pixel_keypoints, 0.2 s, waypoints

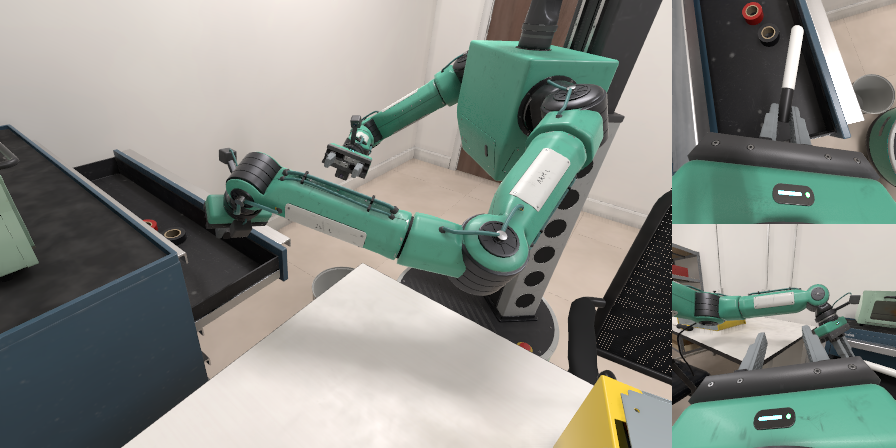R 12 -124 810, -16 32 -93, -93 -36 4, 52. L -224 15 755, -45 40 80, 86 -5 51, 17. Camera 1218, 4 -84 -53

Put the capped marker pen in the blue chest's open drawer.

R512401499520423500489406499 L392460542389502533380504545
